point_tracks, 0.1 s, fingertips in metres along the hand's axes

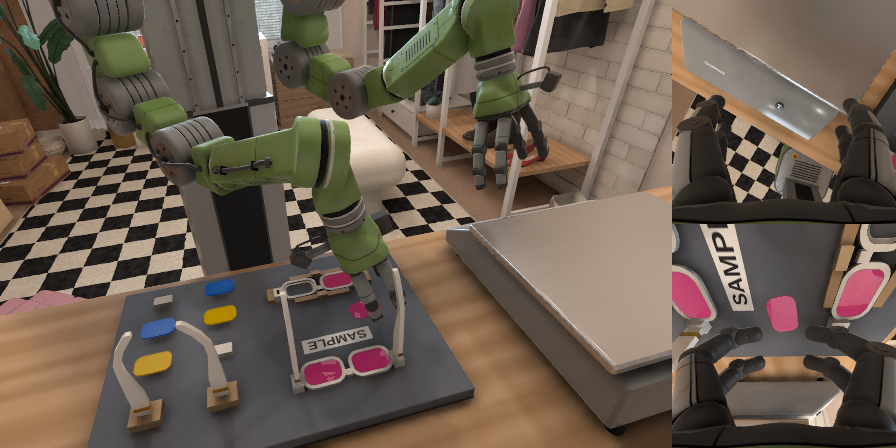R 64 105 611, 34 74 58, -27 -51 81, 41, tips 18 -29 131, 18 29 131, -18 29 131, -18 -29 130. L 298 -99 678, 30 91 30, -72 42 -56, 126, tips 18 74 147, 18 -74 147, -18 -74 147, -18 74 147. Base. Camera 469, -4 -84 -55
0: (352.6, 234.7, 0.541)
1: (384.7, 305.6, 0.586)
2: (370.3, 279.3, 0.636)
3 thumb: (0.018, -0.029, 0.131)
4 index: (0.018, 0.029, 0.131)
5 middle: (-0.018, 0.029, 0.131)
6 ring: (-0.018, -0.029, 0.130)
10: (499.0, 93.3, 0.642)
11: (490.0, 180.1, 0.637)
12: (530.9, 150.8, 0.719)
13 thumb: (0.018, 0.074, 0.147)
14 index: (0.018, -0.074, 0.147)
15 middle: (-0.018, -0.074, 0.147)
16 ring: (-0.018, 0.074, 0.147)
base: (0.000, 0.000, 0.000)

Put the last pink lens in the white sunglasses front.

0: (352.6, 234.9, 0.542)
1: (384.5, 305.3, 0.587)
2: (370.5, 279.8, 0.636)
3 thumb: (0.018, -0.027, 0.131)
4 index: (0.018, 0.028, 0.131)
5 middle: (-0.018, 0.028, 0.131)
6 ring: (-0.018, -0.027, 0.130)
10: (499.1, 93.4, 0.642)
11: (490.0, 180.2, 0.637)
12: (531.0, 151.0, 0.718)
